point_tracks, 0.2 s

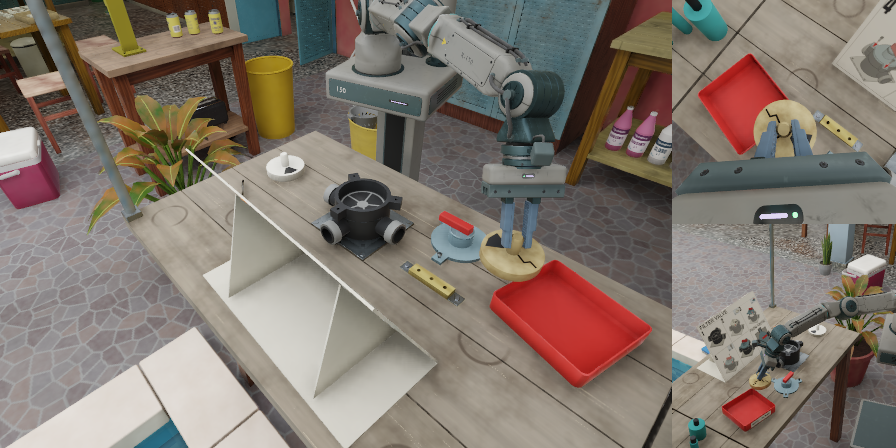R 293 26 652, 2 97 24, -100 -1 10, 20. Camera 581, -3 -76 -65
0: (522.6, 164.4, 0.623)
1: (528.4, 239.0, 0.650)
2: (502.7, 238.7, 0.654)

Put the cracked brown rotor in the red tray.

0: (527.6, 168.0, 0.622)
1: (532.4, 242.7, 0.647)
2: (510.7, 242.9, 0.650)
